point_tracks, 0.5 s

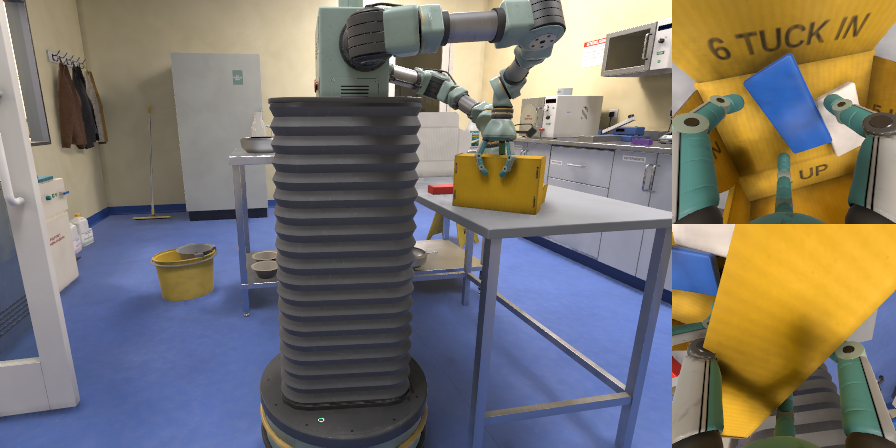R 473 -157 1203, -4 98 20, -57 14 -81, 46, tips 0 -36 147, 23 16 147, -23 16 147. L 548 -112 1367, 19 96 20, 95 -13 -28, 100, tips 0 58 146, 50 -29 147, -50 -29 146. Base. Camera 1071, -1 -97 -25
0: (499.2, 128.5, 1.179)
1: (497.1, 169.6, 1.230)
2: (491.4, 170.4, 1.177)
3: (0.000, -0.036, 0.147)
4: (0.023, 0.016, 0.147)
5: (-0.023, 0.016, 0.147)
10: (493.8, 154.2, 1.343)
11: (516.9, 186.9, 1.350)
12: (479.1, 192.4, 1.384)
13: (0.000, 0.058, 0.146)
14: (0.050, -0.029, 0.147)
15: (-0.050, -0.029, 0.146)
base: (0.000, 0.000, 0.000)

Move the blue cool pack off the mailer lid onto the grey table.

0: (499.2, 128.6, 1.179)
1: (497.0, 169.7, 1.229)
2: (491.6, 170.5, 1.178)
3: (0.000, -0.035, 0.147)
4: (0.022, 0.013, 0.146)
5: (-0.023, 0.013, 0.146)
10: (493.6, 157.4, 1.345)
11: (515.1, 190.2, 1.354)
12: (480.7, 195.2, 1.385)
13: (0.000, 0.050, 0.146)
14: (0.043, -0.025, 0.147)
15: (-0.042, -0.024, 0.146)
